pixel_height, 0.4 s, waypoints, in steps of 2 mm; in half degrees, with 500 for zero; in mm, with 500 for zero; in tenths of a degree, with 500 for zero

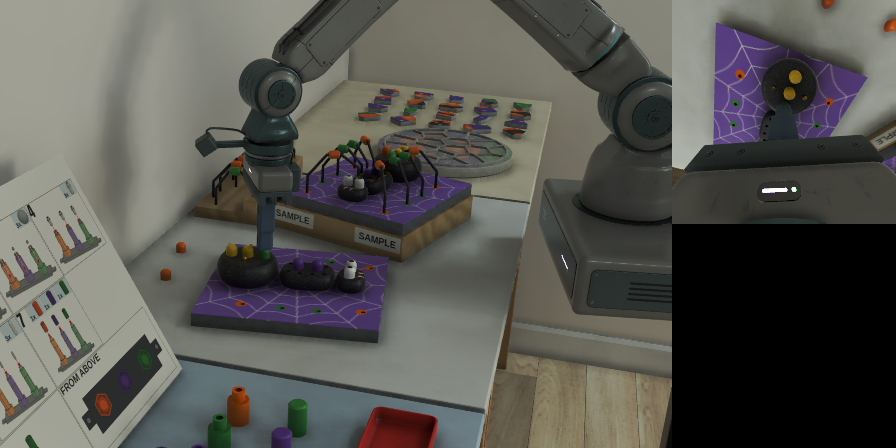R -76 536 1294, -1 100 0, -28 0 96, 0. Base. Camera 1419, 2 36 93, 100 -5 0

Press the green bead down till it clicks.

R263239442500501499500 B500500500
